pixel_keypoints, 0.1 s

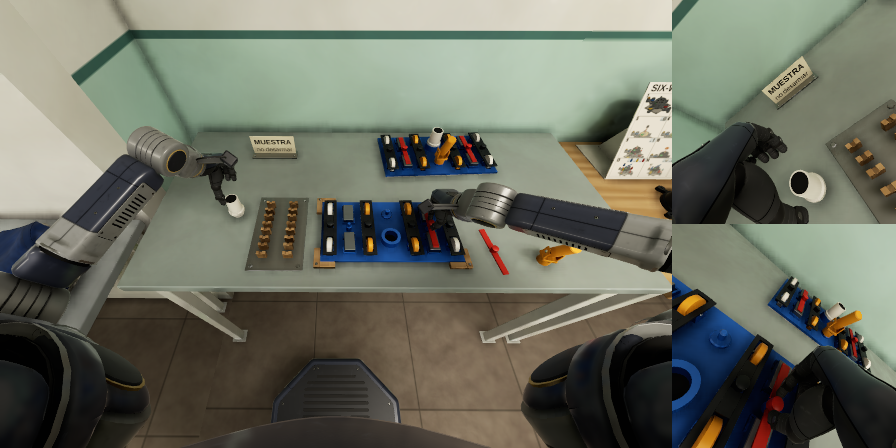R 263 -11 685, 0 56 83, 0 -83 56, 9, tips 15 26 125, 16 57 125, 6 44 66, -10 42 58, -22 41 53. L -290 -96 667, -1 58 81, -1 81 -58, 71, tips 15 -4 125, 21 -90 126, 4 -89 125, -12 -90 121, -27 -91 109. Base. Head 0 55. Camera 1445, 0 -57 -82

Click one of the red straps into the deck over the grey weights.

R611450502596501499593484505t500497500i500504500m500500500r500500500l500500500 L373390501387462505395428498t500500500i500500500m500500500r500500500l500499500 B500500500 E500500
